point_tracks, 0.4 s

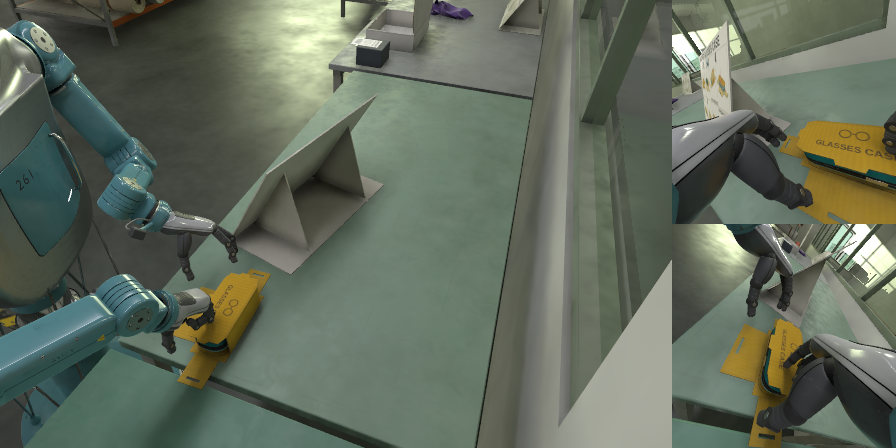R -268 200 877, -11 73 67, 62 -48 62, 49, tips 15 3 124, 15 91 125, 7 44 75. L -263 87 1000, 24 89 39, -86 38 -34, 79, tips 15 0 125, 21 -94 126, 4 -94 125. Base. Camera 799, 1 -75 -66
0: (183.8, 289.9, 0.796)
1: (175.0, 342.9, 0.856)
2: (205.1, 319.7, 0.898)
3: (0.015, 0.003, 0.124)
4: (0.015, 0.091, 0.125)
5: (0.007, 0.044, 0.075)
10: (190.1, 213.3, 0.953)
11: (187.8, 273.9, 0.983)
12: (232.3, 254.7, 1.017)
13: (0.015, 0.000, 0.125)
14: (0.021, -0.094, 0.126)
15: (0.004, -0.094, 0.125)
base: (0.000, 0.000, 0.000)

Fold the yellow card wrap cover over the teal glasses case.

0: (186.0, 294.2, 0.804)
1: (174.5, 347.4, 0.859)
2: (204.5, 325.3, 0.904)
3: (0.016, 0.003, 0.125)
4: (0.015, 0.089, 0.126)
10: (184.2, 216.9, 0.933)
11: (173.6, 272.5, 0.981)
12: (221.8, 262.5, 0.999)
15: (0.005, -0.094, 0.126)
